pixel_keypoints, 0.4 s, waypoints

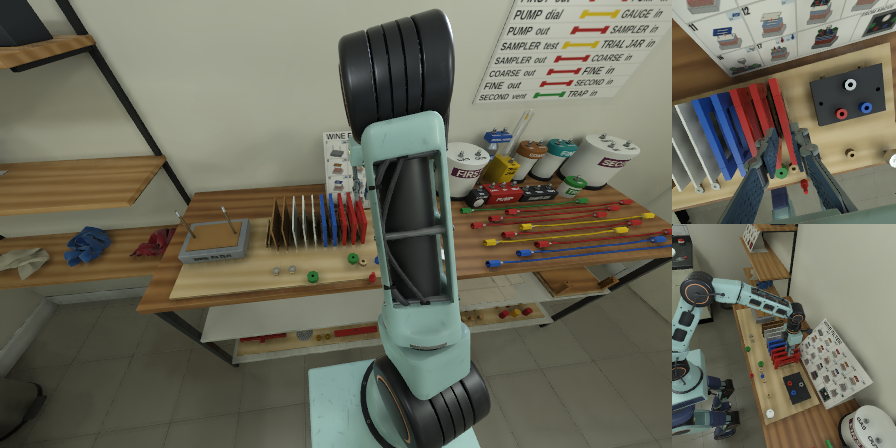R 85 -99 730, 0 68 73, 99 -9 8, 20. Base. Camera 639, 0 -69 -73

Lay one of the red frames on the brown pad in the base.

R527430567518474558530472557 B500500500
